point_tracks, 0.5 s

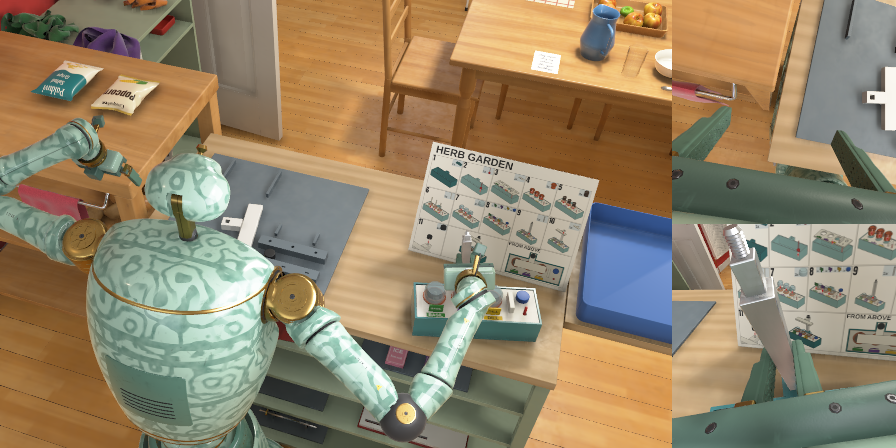R 309 83 1643, 9 -37 92, 99 -2 -11, 19. L -552 -120 1731, 12 33 93, 95 22 -20, 110. Base. Camera 1391, 2 -70 -72
0: (468.8, 280.5, 1.532)
1: (456.2, 258.1, 1.645)
2: (472.9, 257.8, 1.641)
10: (93.6, 154.6, 1.619)
11: (138.3, 180.5, 1.717)
12: (92.3, 169.6, 1.744)
base: (0.000, 0.000, 0.000)

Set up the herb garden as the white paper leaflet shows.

0: (474.0, 275.6, 1.537)
1: (462.9, 257.2, 1.652)
2: (471.4, 257.4, 1.651)
10: (93.7, 154.6, 1.618)
11: (138.3, 180.5, 1.717)
12: (92.4, 169.6, 1.744)
